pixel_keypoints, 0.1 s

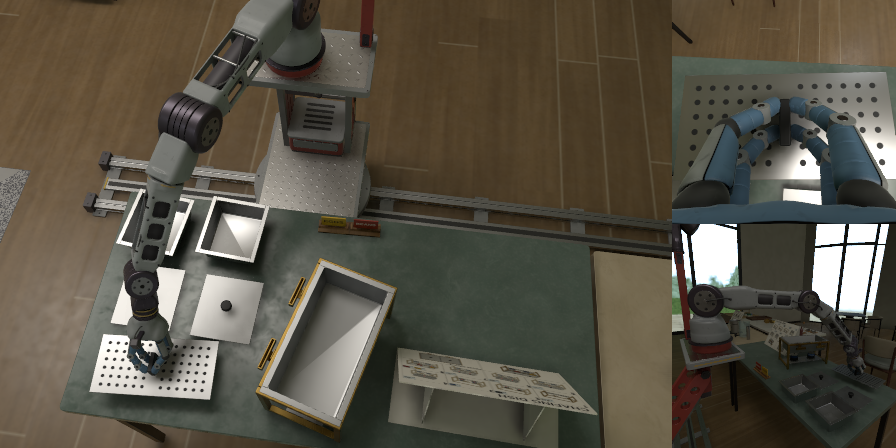R -456 346 1535, -3 89 46, -100 -5 3, 6, tips 18 -10 146, 18 12 146, -18 12 147, -18 -10 146. Base. Camera 1607, 0 -46 -89

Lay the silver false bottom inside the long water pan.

R311636468323695470315696469t500518491i500476488m500473486r500525486 B500500500
